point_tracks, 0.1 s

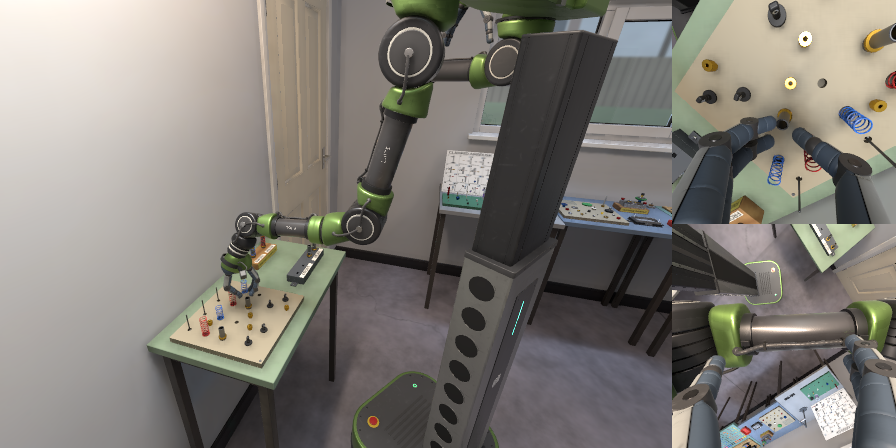R 401 -567 959, -2 90 43, -63 -34 70, 126, tips 0 -75 146, 12 74 147, -12 74 147. L -292 217 1002, 8 88 47, -90 27 -34, 18, tips 0 18 145, 12 -17 146, -12 -17 146. Base. Camera 1537, 2 -90 -43
0: (473.8, -9.3, 0.907)
1: (488.8, 36.8, 0.908)
2: (445.0, 40.0, 1.010)
3: (0.000, -0.075, 0.146)
4: (0.012, 0.074, 0.147)
5: (-0.012, 0.074, 0.147)
10: (235.2, 260.1, 0.945)
11: (238.0, 292.8, 0.995)
12: (249.7, 288.8, 1.008)
13: (0.000, 0.018, 0.145)
14: (0.012, -0.017, 0.146)
15: (-0.012, -0.017, 0.146)
base: (0.000, 0.000, 0.000)

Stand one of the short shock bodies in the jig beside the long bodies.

0: (474.0, -9.3, 0.907)
1: (488.9, 36.8, 0.908)
2: (445.0, 40.0, 1.010)
10: (235.5, 261.9, 0.946)
11: (238.2, 294.5, 0.997)
12: (250.1, 290.4, 1.010)
13: (0.000, 0.019, 0.145)
14: (0.012, -0.018, 0.146)
